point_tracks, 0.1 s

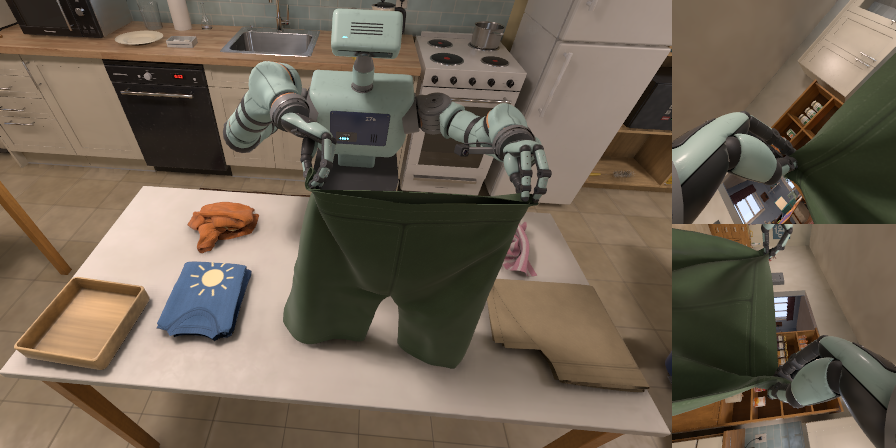R -35 -65 539, -7 99 -10, 78 0 -62, 0, tips 13 33 105, 18 44 105, 5 45 106. L 289 -43 525, -8 96 -27, 2 28 96, 0, tips 13 -39 102, 19 -47 106, 2 -44 104. Base. Camera 1610, 2 -72 -70
0: (318.7, 107.2, 0.551)
1: (307.9, 181.6, 0.545)
2: (317.5, 180.6, 0.533)
3: (0.013, 0.033, 0.105)
4: (0.018, 0.044, 0.105)
5: (0.005, 0.045, 0.106)
10: (519.8, 125.1, 0.558)
11: (521.9, 197.0, 0.535)
12: (528.6, 192.4, 0.516)
13: (0.013, -0.039, 0.102)
14: (0.019, -0.047, 0.106)
15: (0.002, -0.044, 0.104)
base: (0.000, 0.000, 0.000)

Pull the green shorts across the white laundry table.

0: (338.1, 107.1, 0.557)
1: (327.6, 180.7, 0.552)
2: (337.5, 179.7, 0.539)
3: (0.018, 0.068, 0.084)
4: (0.015, 0.022, 0.093)
5: (0.004, 0.033, 0.099)
10: (536.8, 124.9, 0.565)
11: (539.6, 196.0, 0.542)
12: (546.9, 191.3, 0.523)
13: (0.017, -0.065, 0.086)
14: (0.016, -0.023, 0.093)
15: (0.004, -0.035, 0.099)
